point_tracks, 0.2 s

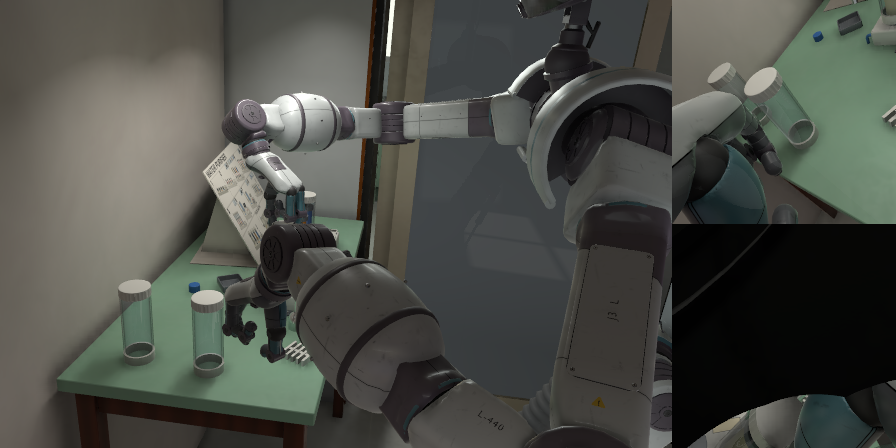R -120 2 1307, -4 93 36, 72 27 -64, 35, tips 21 20 153, 21 96 155, 9 54 93. L -136 211 939, -6 94 35, 74 27 -62, 18, tips 24 -31 133, 25 -86 136, 9 -54 93. Base. Camera 663, 6 -94 -34
0: (283.3, 173.8, 1.265)
1: (275.3, 220.6, 1.325)
2: (291.0, 227.0, 1.290)
3: (0.021, 0.020, 0.153)
4: (0.021, 0.096, 0.155)
5: (0.009, 0.054, 0.093)
10: (254.0, 284.9, 0.898)
11: (260.9, 354.4, 0.928)
12: (246.1, 345.0, 0.951)
13: (0.024, -0.031, 0.133)
14: (0.025, -0.086, 0.136)
15: (0.009, -0.054, 0.093)
base: (0.000, 0.000, 0.000)

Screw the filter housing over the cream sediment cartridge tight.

0: (283.3, 173.5, 1.267)
1: (280.3, 220.9, 1.325)
2: (286.1, 226.4, 1.292)
3: (0.023, 0.036, 0.151)
4: (0.023, 0.080, 0.153)
5: (0.009, 0.054, 0.090)
10: (254.0, 284.8, 0.898)
11: (261.0, 354.4, 0.928)
12: (246.1, 344.9, 0.951)
14: (0.025, -0.085, 0.135)
